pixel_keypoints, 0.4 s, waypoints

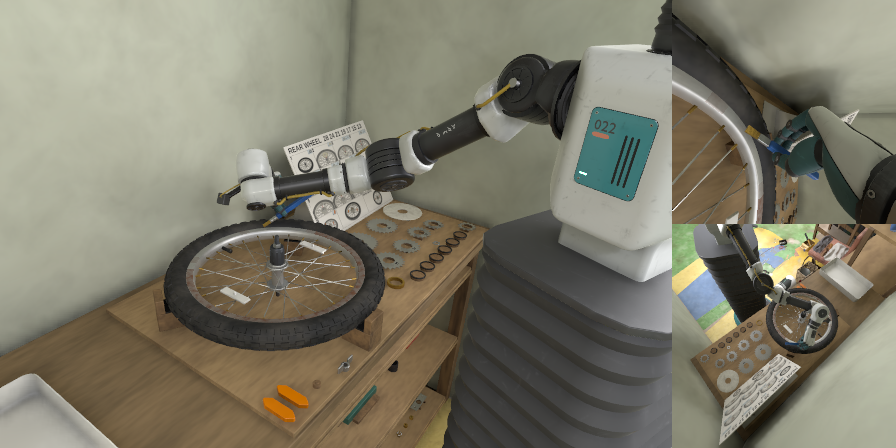R -146 -38 1277, 49 65 58, -39 -43 81, 8, tips 17 33 124, 24 57 126, 7 57 125, -10 43 56, -22 42 51. Base. Camera 1477, 4 -89 -45

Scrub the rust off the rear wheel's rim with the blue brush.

R412432492439481499437476493t502521492i497488496m499490495r500500500l501499501 B500500500
